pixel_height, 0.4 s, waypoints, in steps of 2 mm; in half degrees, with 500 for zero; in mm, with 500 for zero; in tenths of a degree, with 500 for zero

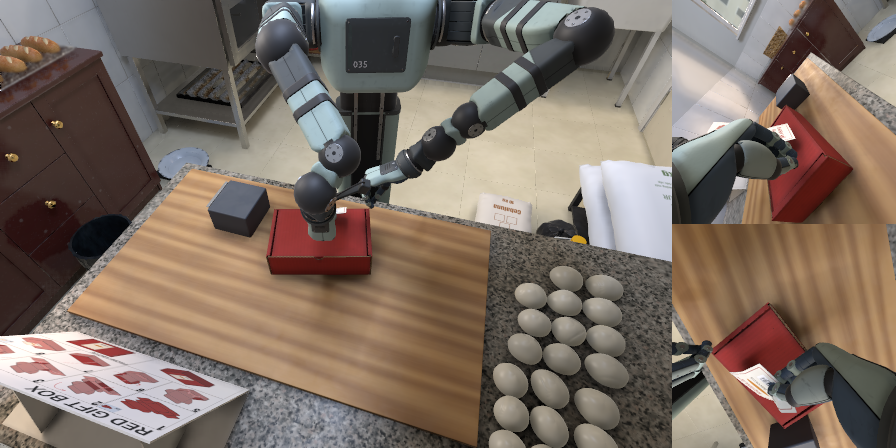R -31 595 559, 1 47 88, -1 88 -47, 0, tips 12 33 105, 19 40 105, 3 43 104, -11 38 102. L 71 622 634, -17 98 -6, 99 17 -3, 0, tips 12 -37 104, 18 -45 105, 3 -41 105, -10 -42 102. Base. Camera 1514, -2 75 67, 100 2 0

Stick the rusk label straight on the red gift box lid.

R326217454501504512501t501515494i498494497m500496498r500501500 L372198446t500497499i500502499m500502499r500500500 B500500500
